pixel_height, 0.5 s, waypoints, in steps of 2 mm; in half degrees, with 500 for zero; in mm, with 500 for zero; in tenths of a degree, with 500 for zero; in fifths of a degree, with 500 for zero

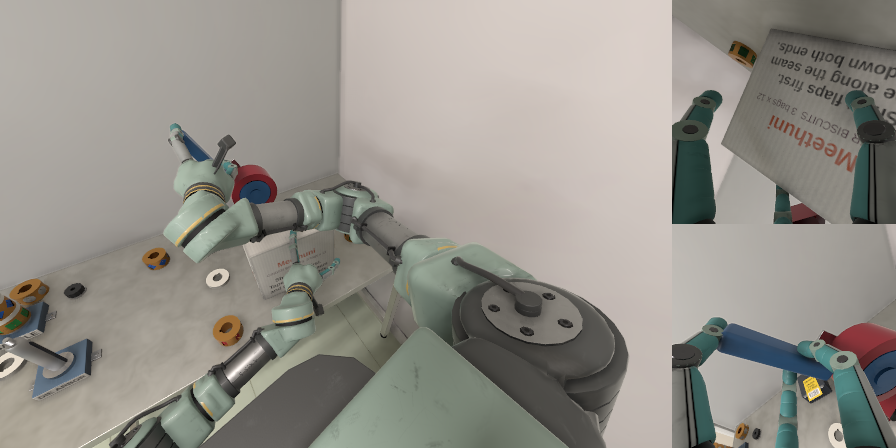R -269 268 468, -38 10 92, 37 93 5, 65, tips 0 -76 146, 19 15 149, -12 16 147. L -79 566 454, 1 37 93, -57 77 -30, 142, tips 0 82 147, 71 -41 146, -75 -46 144. Base. Head -41 43. Camera 1483, 0 69 73, 100 0 0

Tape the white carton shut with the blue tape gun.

R178169606498499501485t501518504i463488477m526482482 L306259456499500499495t500500500i500501500m508511505 B500500500
